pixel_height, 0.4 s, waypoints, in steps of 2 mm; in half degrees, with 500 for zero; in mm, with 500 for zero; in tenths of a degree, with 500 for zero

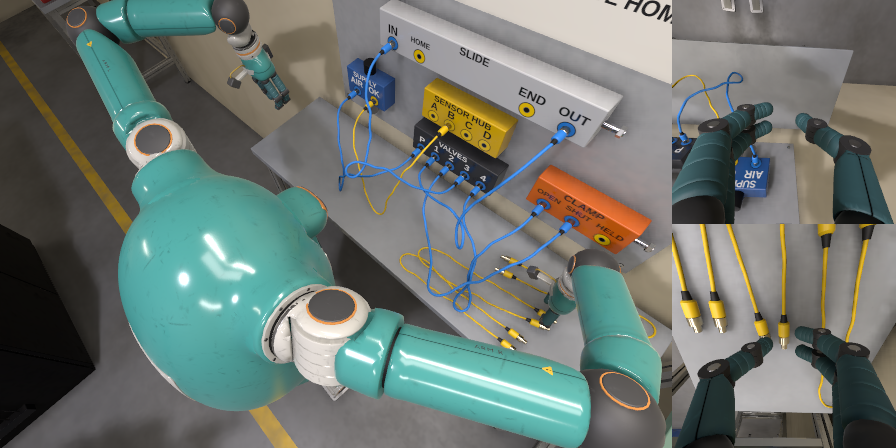R 377 864 233, 6 100 -2, 62 -2 78, 24, tips 0 -21 145, 12 20 146, -12 20 146. L -238 617 733, 10 99 9, -68 0 73, 25, tips 0 22 145, 12 -20 146, -12 -21 146. Base. Camera 1675, -11 86 49, 99 13 0

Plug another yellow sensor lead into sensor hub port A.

R548309402500502500498t500502500i500499500m500499500 L274097529500500500501t500500500i500500500m500500500 B500500500
